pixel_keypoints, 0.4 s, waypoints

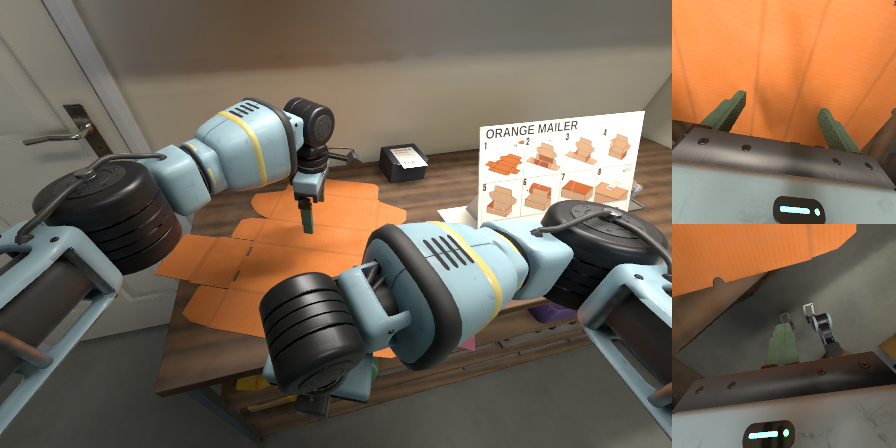R -15 224 369, 3 66 75, 98 11 -13, 0. L -49 -28 609, 0 72 70, -18 69 -71, 100. Base. Camera 1320, 0 -72 -69

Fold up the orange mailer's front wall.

R482701501481736500495740500 L477445591473530584484480574
